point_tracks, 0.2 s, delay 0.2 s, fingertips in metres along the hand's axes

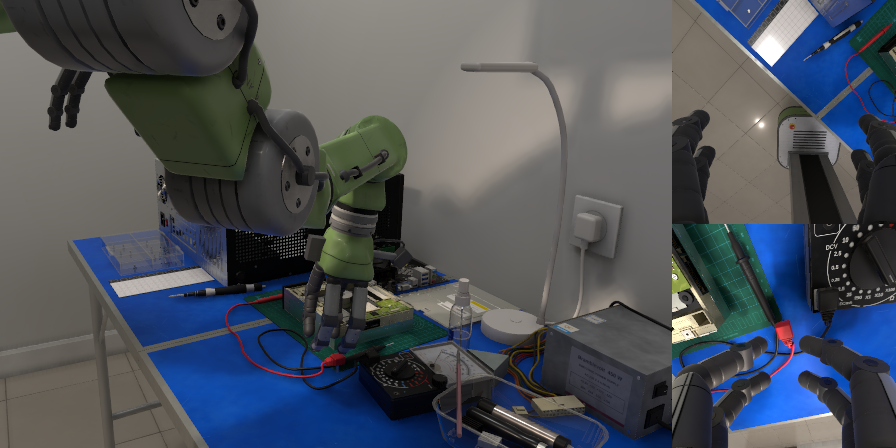R -13 150 803, -21 95 22, 27 27 -92, 27, tips 18 -22 147, 18 21 147, -18 21 146, -18 -21 146. L -352 -153 907, -2 96 28, 96 10 -25, 126, tips 18 74 147, 18 -74 147, -18 -74 147, -18 74 147. Camera 428, 2 -96 -28
0: (345.2, 250.3, 0.777)
1: (321.4, 326.7, 0.825)
2: (330.2, 342.2, 0.782)
3 thumb: (0.018, -0.022, 0.147)
4 index: (0.018, 0.021, 0.147)
5 middle: (-0.018, 0.021, 0.146)
6 ring: (-0.018, -0.021, 0.146)
10: (96.4, 40.0, 0.873)
11: (145.7, 125.2, 0.888)
12: (62.6, 119.9, 0.925)
13 thumb: (0.018, 0.074, 0.147)
14 index: (0.018, -0.074, 0.147)
15 middle: (-0.018, -0.074, 0.147)
16 ring: (-0.018, 0.074, 0.147)

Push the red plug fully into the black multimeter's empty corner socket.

0: (344.3, 269.5, 0.784)
1: (321.0, 343.9, 0.833)
2: (329.6, 360.4, 0.789)
3 thumb: (0.018, -0.022, 0.146)
4 index: (0.018, 0.022, 0.147)
